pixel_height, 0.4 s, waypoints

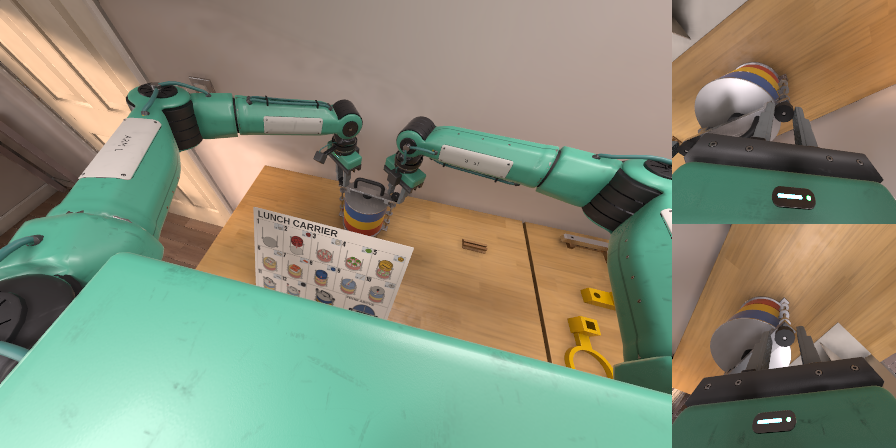R 187 539 453, 0 100 0, 55 0 -84, 36. L 22 538 519, 0 100 -1, -56 0 83, 27. Base. Camera 740, 0 84 54, 100 0 0

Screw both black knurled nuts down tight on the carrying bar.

R395194201500398500500 L342178202500402500515 B500500500
